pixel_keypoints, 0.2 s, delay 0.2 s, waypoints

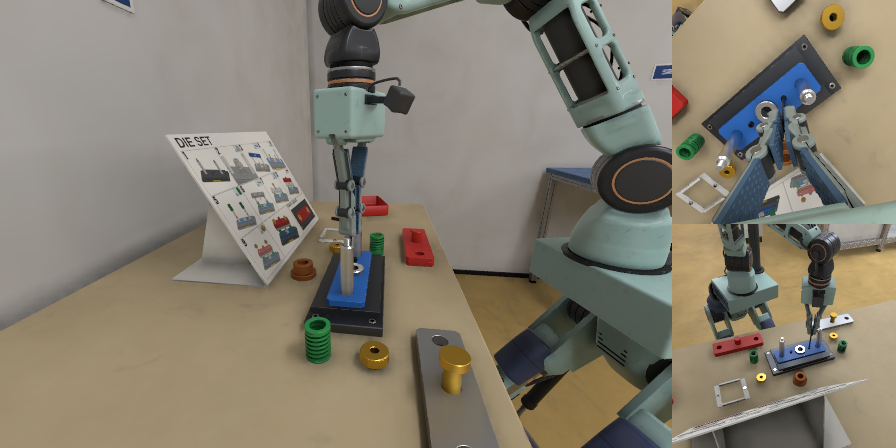R 22 -3 456, 1 95 30, -55 26 -79, 4. Base. Camera 272, -1 -95 -30

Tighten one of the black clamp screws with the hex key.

R514377505514496503512501505 B501500500
